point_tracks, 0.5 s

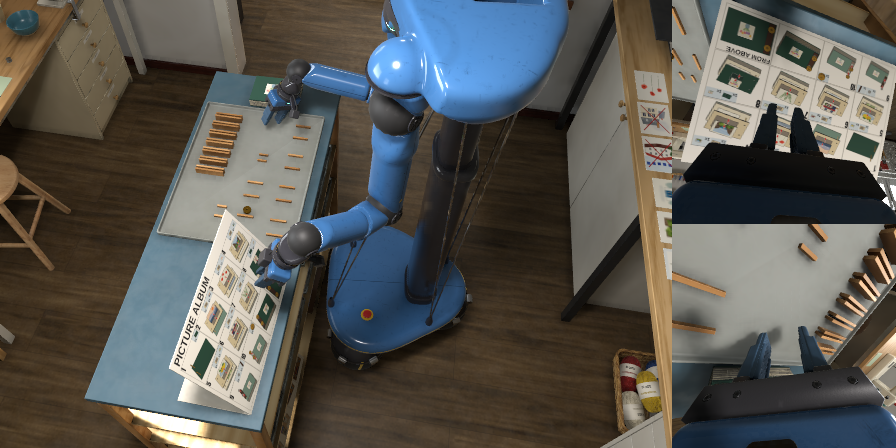R -209 -341 1940, -44 50 74, -78 19 -59, 40. L -181 132 1460, -50 44 75, -7 84 -54, 22. Base. Camera 1510, 1 -54 -84
0: (284.9, 93.7, 1.851)
1: (278.6, 117.4, 1.958)
2: (263.0, 118.9, 1.922)
10: (282.6, 257.2, 1.370)
11: (260.2, 284.4, 1.448)
12: (262.5, 269.1, 1.471)
base: (0.000, 0.000, 0.000)

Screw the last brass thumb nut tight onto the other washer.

0: (274.3, 107.8, 1.809)
1: (267.9, 131.2, 1.916)
2: (259.9, 141.1, 1.873)
10: (282.5, 257.2, 1.370)
11: (260.1, 284.3, 1.448)
12: (262.4, 269.1, 1.471)
